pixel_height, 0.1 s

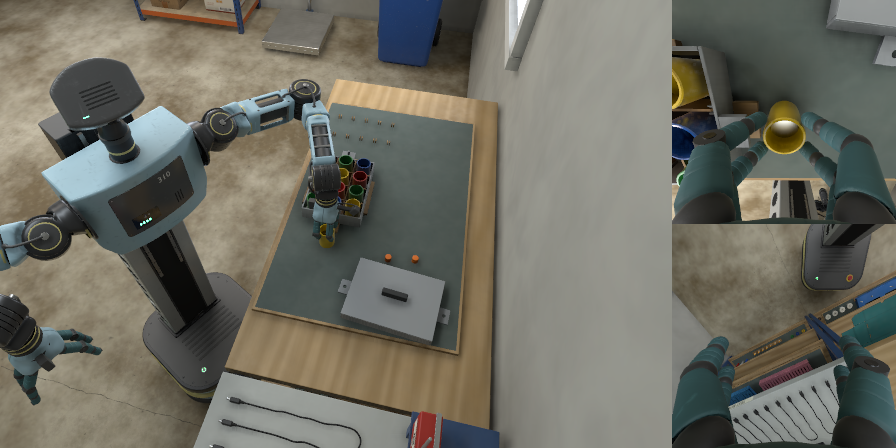R -544 903 322, 0 100 0, 67 0 75, 112, tips 19 -66 131, 19 66 131, -19 66 131, -19 -66 131. L -19 1061 786, 0 100 0, -23 0 -97, 35, tips 19 25 131, 19 -25 131, -19 -26 131, -19 25 131. Base. Camera 1135, 1 80 61, 100 -1 0

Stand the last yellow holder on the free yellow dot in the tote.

R061367232500500500500 L326229072500500500491t500495500i500505500m500505500r500496500 B500500500
